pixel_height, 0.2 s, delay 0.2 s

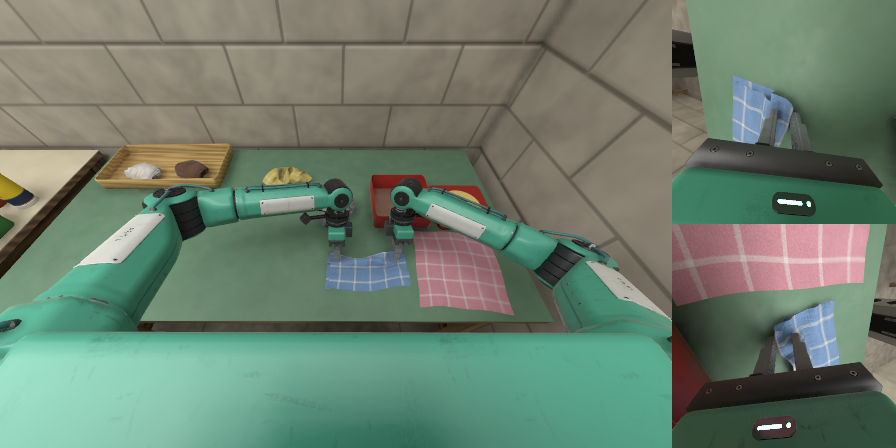R 191 640 343, 0 93 -37, 0 -37 -93, 24. L 2 639 336, 0 93 -38, 0 38 93, 20. Base. Head 0 54. Camera 661, 0 81 58, 100 0 0

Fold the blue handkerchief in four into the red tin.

R395249029500500500509 L336250030500500500509 B500500500
